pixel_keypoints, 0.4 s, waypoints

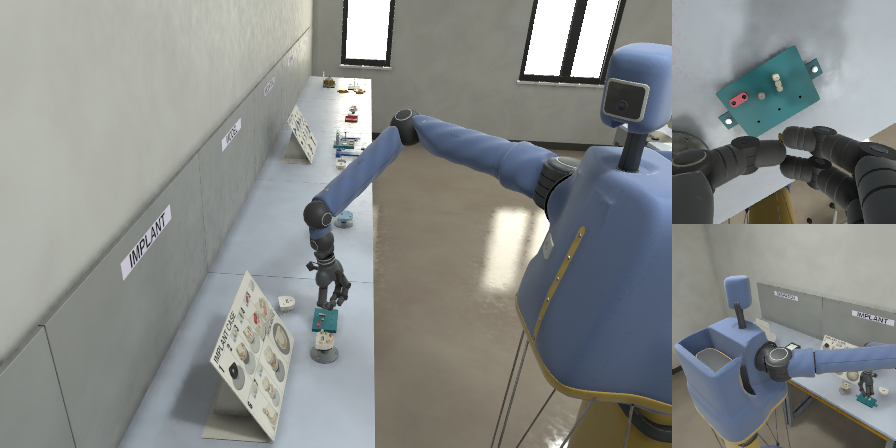R -3 274 1808, 16 85 51, 59 -49 64, 0, tips 0 -10 158, 15 7 160, -15 7 160. Base. Camera 1139, 4 -89 -45

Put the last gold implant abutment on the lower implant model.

R489584460495630463498624463t500501500i500499499m500500500 B500500500
